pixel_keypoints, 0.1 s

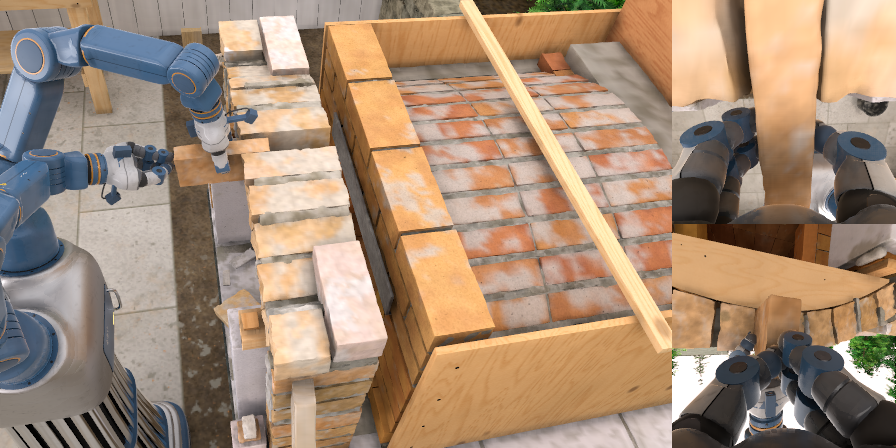R -346 -118 1222, 81 -11 57, -46 -72 52, 0, tips 0 -7 115, 17 4 118, -15 4 118. L -232 -140 1240, 7 58 81, 22 78 -58, 31, tips 0 28 116, 17 -25 116, -13 -26 117. Camera 1513, 9 -61 -78

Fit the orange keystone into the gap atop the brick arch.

R273415502335416501333406501t500499501i499502501m499502501 L371331499386411498383381501t500500500i499498500m499500500
